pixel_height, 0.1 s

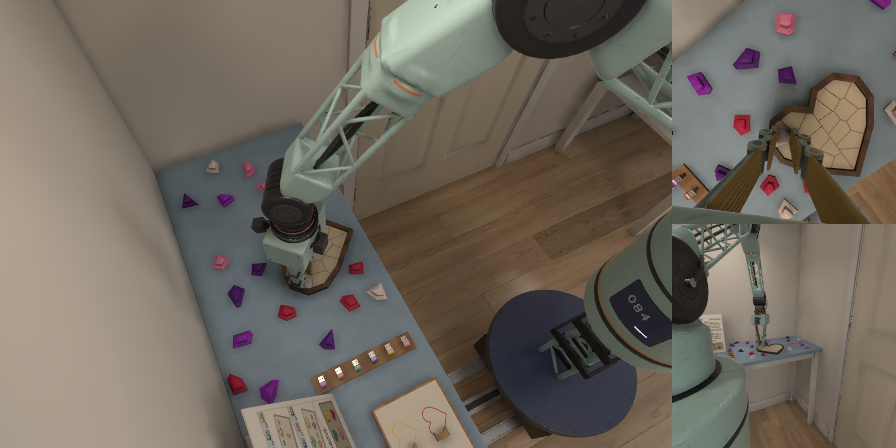R -71 944 411, 0 100 0, 34 0 94, 23. Base. Camera 986, 1 87 50, 100 -1 0

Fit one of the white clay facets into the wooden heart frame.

R301273042500500500515 B500500500
